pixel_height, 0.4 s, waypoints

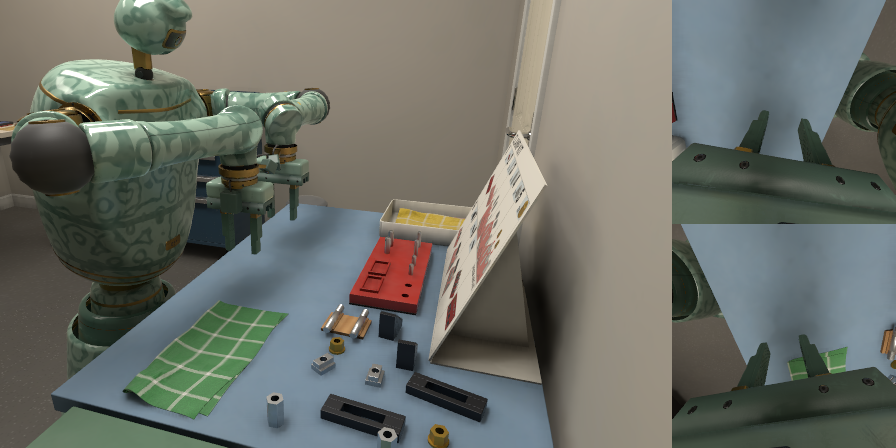R -167 347 792, -1 100 0, 96 1 -28, 42. L -113 346 970, 0 100 -1, -96 0 29, 42. Base. Camera 430, 1 36 93, 100 -2 0

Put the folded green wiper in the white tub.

R242244084500500500500 L281212085500500500500 B501418500
